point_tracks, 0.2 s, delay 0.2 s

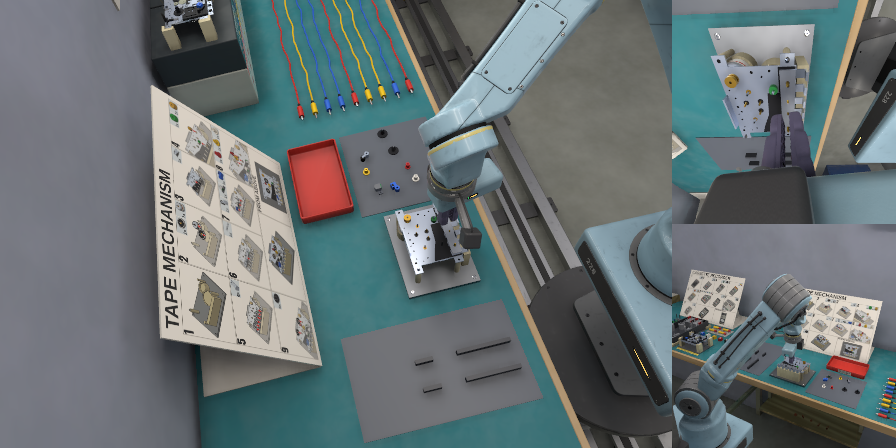R 177 -13 803, 11 51 85, 92 -39 11, 6. Camera 791, -12 -51 -85
0: (451.7, 169.9, 0.701)
1: (437.9, 218.3, 0.802)
2: (452.4, 212.0, 0.805)

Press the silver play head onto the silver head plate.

0: (417.6, 151.3, 0.738)
1: (409.9, 204.5, 0.833)
2: (421.1, 188.7, 0.847)
